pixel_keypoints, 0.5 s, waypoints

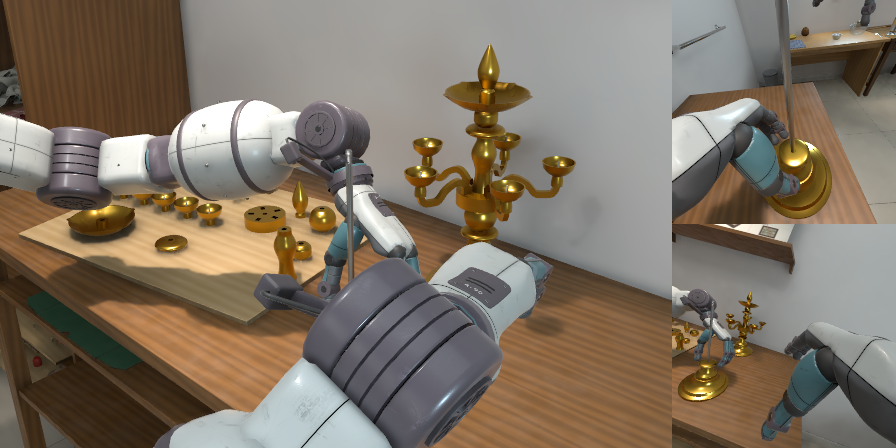R 105 108 675, 5 56 83, 64 -66 40, 119, tips 21 -14 152, 30 130 154, 6 130 155. L 31 118 1060, -24 97 10, -85 -26 46, 70, tips 21 -13 153, 34 -104 155, 9 -103 154. Base. Camera 664, -3 -91 -42

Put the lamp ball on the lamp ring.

R635584500t500500500i500500500 L526424580485536582537558589t500498500i500502500m500502500 B500500500
